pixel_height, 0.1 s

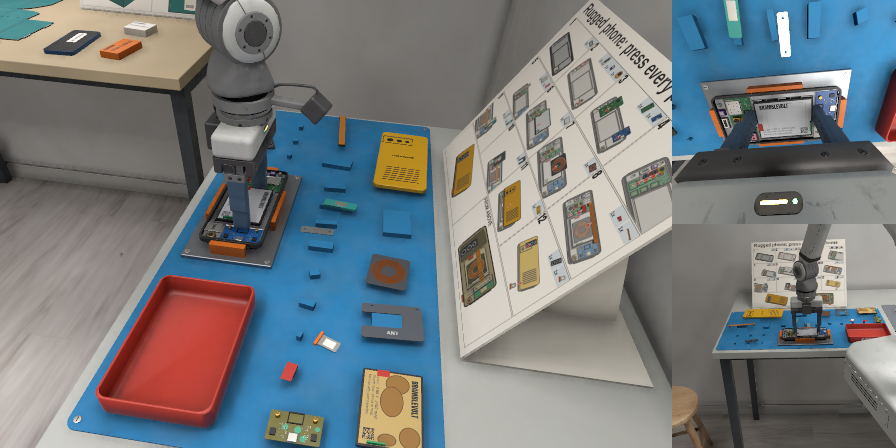R -93 373 496, -1 100 -1, -13 -1 -99, 75. Camera 407, 3 64 77, 100 -5 0

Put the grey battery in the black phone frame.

R250198034500500500515
